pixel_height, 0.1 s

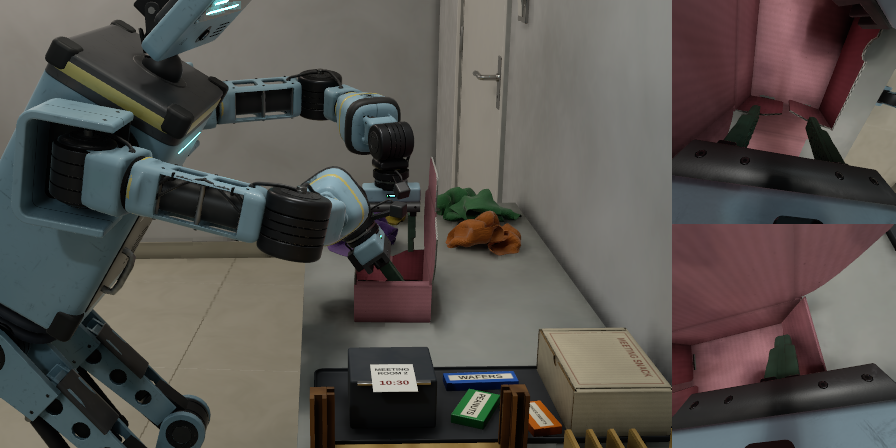R 120 614 1555, 58 81 -8, -7 -4 -100, 0. L 106 584 1720, 2 100 -1, -100 2 4, 65. Base. Camera 662, 0 30 95, 100 0 0

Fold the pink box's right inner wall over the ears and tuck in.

R404296039499502501501 L389250065501500501501 B500500500
